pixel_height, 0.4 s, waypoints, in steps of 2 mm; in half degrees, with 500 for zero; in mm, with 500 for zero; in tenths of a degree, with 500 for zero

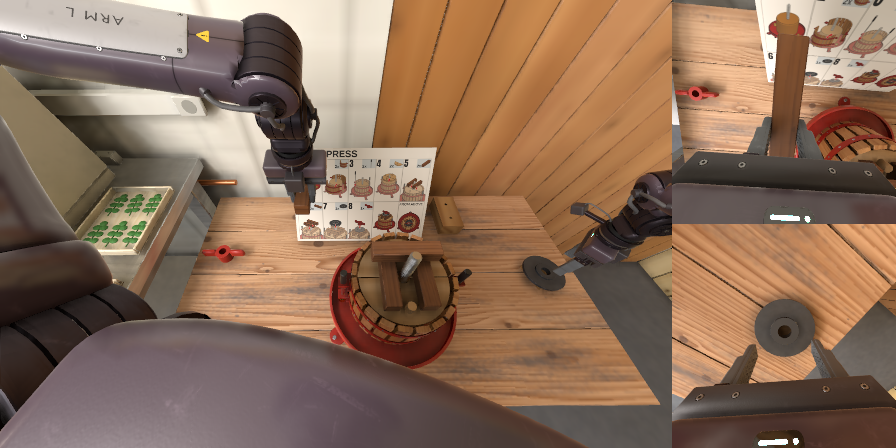R 630 563 272, -1 100 0, 77 1 64, 72. L -75 376 344, -1 99 14, 100 1 0, 31. Base. Camera 1380, 0 81 58, 100 0 0

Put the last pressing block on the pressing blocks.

R565260408500500499500 L325210514500552500469 B500500500
